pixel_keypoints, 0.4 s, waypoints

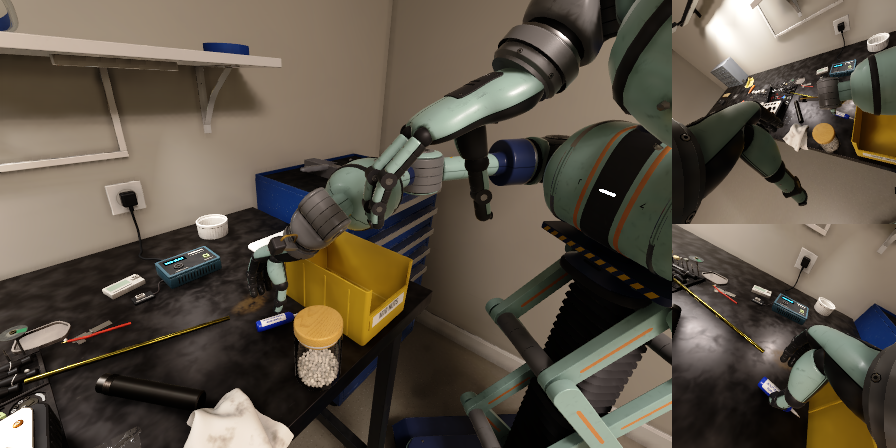R -129 138 575, -14 94 30, -71 -31 64, 51, tips 15 14 125, 21 80 125, 4 80 125, -12 81 122. L 98 -15 322, -3 91 41, 100 1 6, 96, tips 15 12 123, 21 -106 124, 4 -106 125, -13 -107 122. Camera 1286, 3 -91 -42

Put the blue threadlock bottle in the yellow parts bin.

R436540517441643513420612520t500500500i500500501m500500501r500500500 L613290501645478501537475501
